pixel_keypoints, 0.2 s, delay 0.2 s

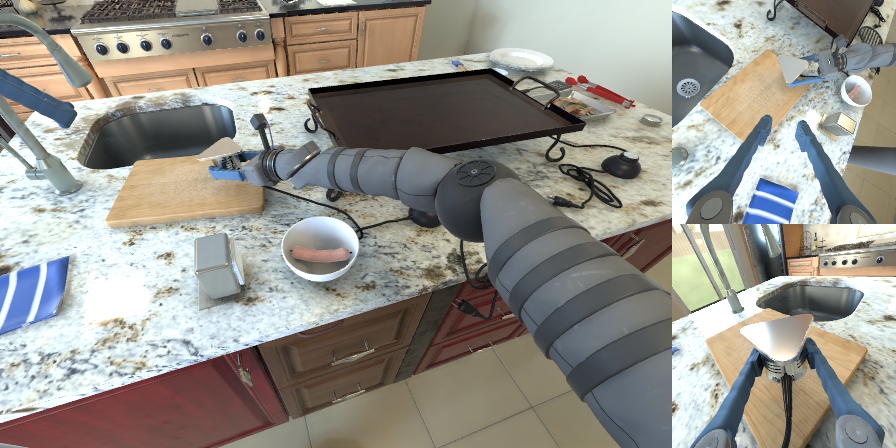R -262 -144 728, -82 -12 57, 50 -63 59, 60. L -464 -189 507, 53 35 78, 64 44 -63, 38. Camera 513, 0 -69 -72

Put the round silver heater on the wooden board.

R426418512382428515403406507 L130249500
